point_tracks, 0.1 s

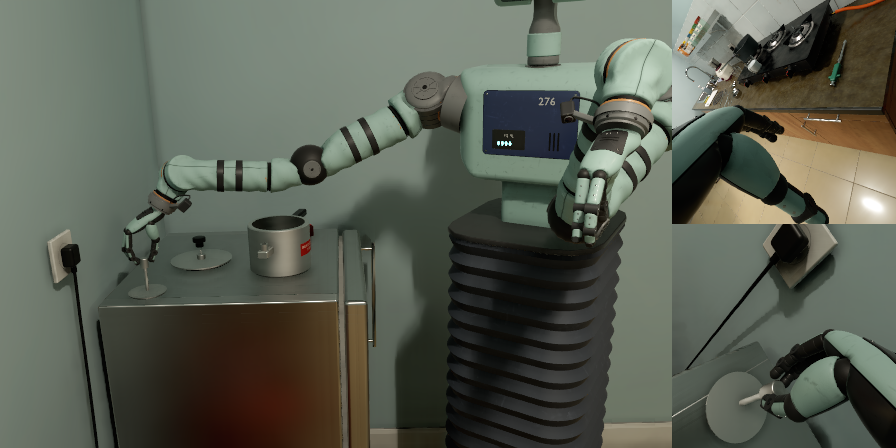R -424 75 1312, 3 96 27, -95 12 -30, 17, tips 13 24 105, 20 54 106, 5 54 105. L 309 1 717, 3 96 27, 58 -24 78, 81, tips 13 10 103, 18 -89 104, 3 -90 105. Base. Camera 1349, -3 -96 -27
0: (135.9, 204.4, 1.279)
1: (151.4, 256.1, 1.317)
2: (134.1, 258.3, 1.306)
3: (0.013, 0.024, 0.105)
4: (0.020, 0.054, 0.106)
5: (0.005, 0.054, 0.105)
10: (600.2, 123.7, 0.684)
11: (600.8, 214.2, 0.756)
12: (580.8, 234.6, 0.677)
13: (0.013, 0.010, 0.103)
14: (0.018, -0.089, 0.104)
15: (0.003, -0.090, 0.105)
base: (0.000, 0.000, 0.000)

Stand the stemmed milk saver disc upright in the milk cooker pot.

0: (136.1, 206.1, 1.281)
1: (149.5, 257.9, 1.317)
2: (136.1, 259.6, 1.309)
3: (0.013, 0.028, 0.105)
4: (0.020, 0.048, 0.106)
5: (0.005, 0.050, 0.105)
10: (600.8, 123.8, 0.683)
11: (601.1, 214.3, 0.756)
12: (581.0, 234.7, 0.677)
